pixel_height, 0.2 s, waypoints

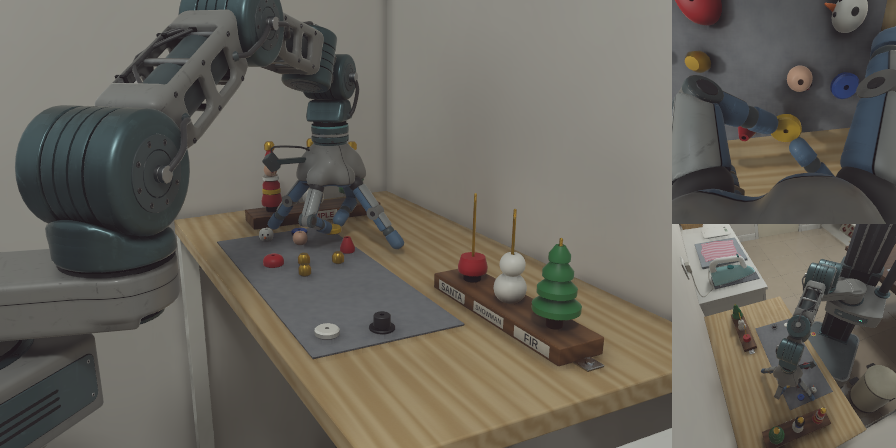R -13 355 1072, 0 100 0, 49 0 87, 24, tips 0 -22 127, 117 0 144, 0 22 127, -116 0 145. Camera 370, -1 30 95, 100 2 0

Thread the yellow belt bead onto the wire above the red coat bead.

R342222044500498500485t500501499i495500504m500497498r501500501
